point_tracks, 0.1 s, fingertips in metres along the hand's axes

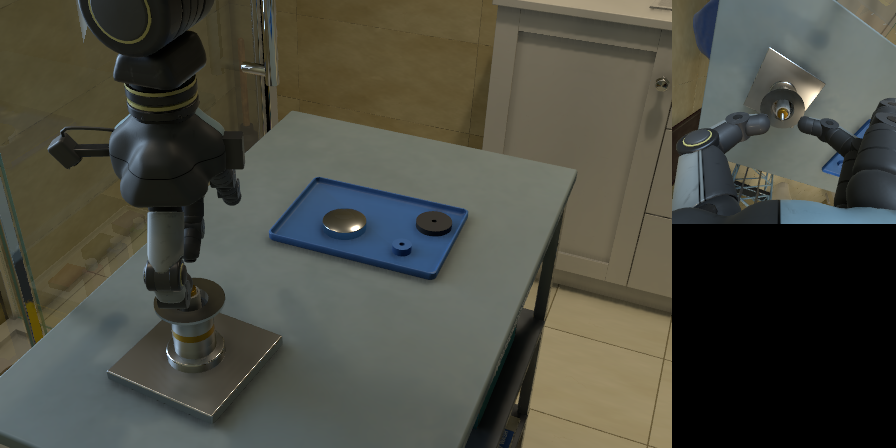R -145 47 808, 0 82 57, 2 -57 82, 34, tips 0 -30 157, 30 121 160, 0 28 160, -30 123 158. Camera 1462, 0 -82 -57
0: (170.6, 164.4, 0.740)
1: (179.8, 289.2, 0.786)
2: (189.1, 254.9, 0.830)
3 thumb: (0.000, -0.030, 0.157)
4 index: (0.030, 0.121, 0.160)
5 middle: (0.000, 0.028, 0.160)
6 ring: (-0.030, 0.123, 0.158)

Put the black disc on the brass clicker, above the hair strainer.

0: (167.8, 146.5, 0.730)
1: (177.5, 273.9, 0.776)
2: (187.0, 240.2, 0.820)
4 index: (0.030, 0.126, 0.156)
5 middle: (0.000, 0.027, 0.160)
6 ring: (-0.030, 0.124, 0.157)
